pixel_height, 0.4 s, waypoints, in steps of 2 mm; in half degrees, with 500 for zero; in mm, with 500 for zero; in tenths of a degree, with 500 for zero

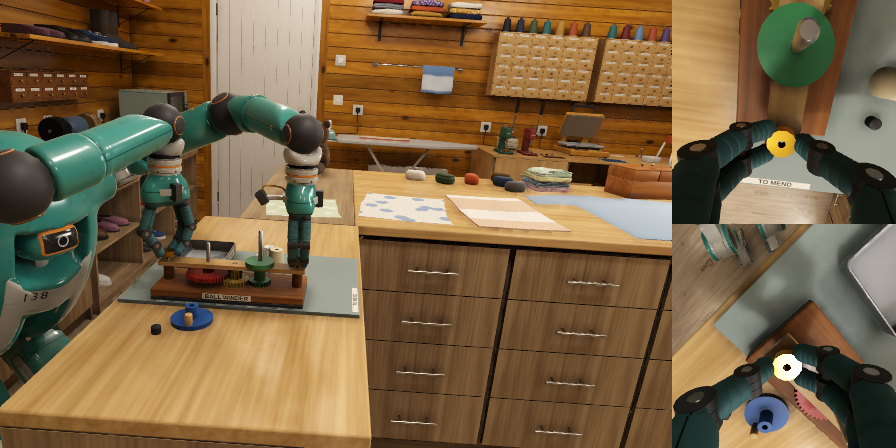R -303 326 876, 0 100 0, 64 0 76, 14, tips 0 -16 146, 12 15 146, -12 15 146. L -52 328 875, 0 100 0, -6 0 100, 14, tips 0 16 145, 12 -14 146, -12 -16 146. Base. Camera 1298, 2 28 96, 100 -6 0

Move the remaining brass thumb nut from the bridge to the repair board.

R166242491500498500486t500513495i500491497m500491497 L298251490500498500486t500489496i500508497m500509497 B500500500
